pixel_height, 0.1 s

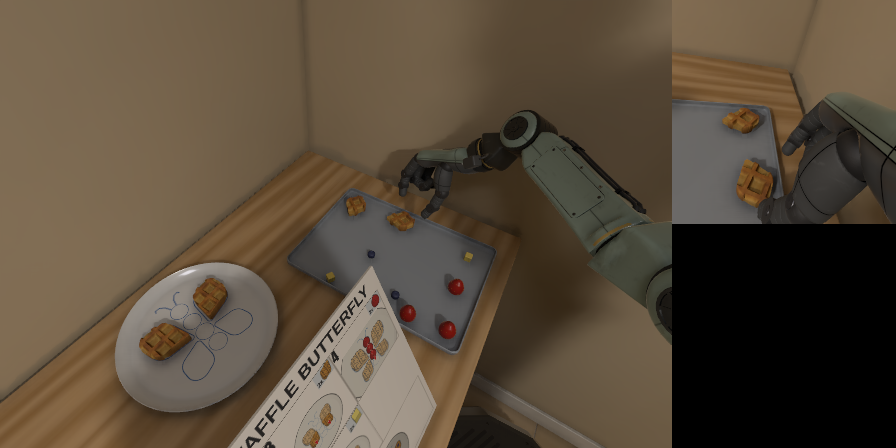R 189 526 554, -29 94 -16, -50 0 87, 39, tips 19 16 149, 20 95 150, 8 52 89, -13 49 80. Base. Camera 593, 1 74 67, 100 -2 0

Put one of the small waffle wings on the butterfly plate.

R407206055494499510486t500507499i500494499m500500500r500500500 B500500500
